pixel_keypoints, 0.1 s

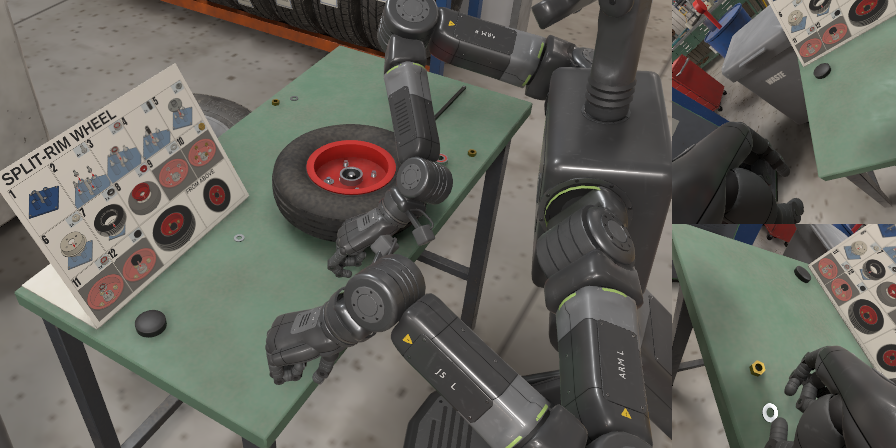R 42 93 1278, 0 75 66, -99 7 -8, 14, tips 18 26 107, 17 68 108, 6 44 74, -10 40 66, -22 39 59. L -44 194 946, 0 75 66, 97 17 -19, 14, tips 15 -26 124, 15 -68 126, 6 -43 74, -10 -40 66, -21 -39 59. Base. Camera 940, 0 -75 -66

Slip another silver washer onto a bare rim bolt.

R523514511529587510514588510t500500500i500500500m500500499r500500500l500500499 L463627500476721501456715500t500500500i500500500m500500500r500500500l500500500 B500500500
